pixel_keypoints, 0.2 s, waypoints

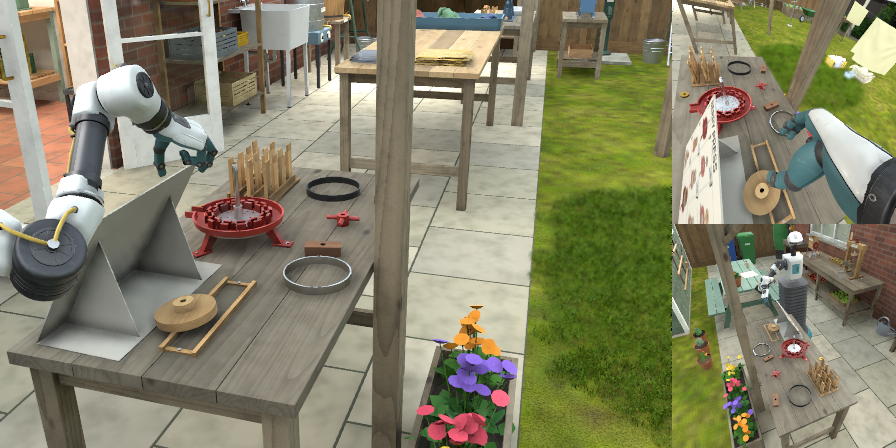R -296 -110 1300, -18 73 66, 86 -21 47, 60, tips 15 9 124, 23 84 126, 6 84 125, -10 40 66, -21 40 60. Base. Camera 1509, -1 -92 -40

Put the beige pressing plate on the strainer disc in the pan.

R348336501t500500500i500500499m500500500r500500500l500500499 B480468535
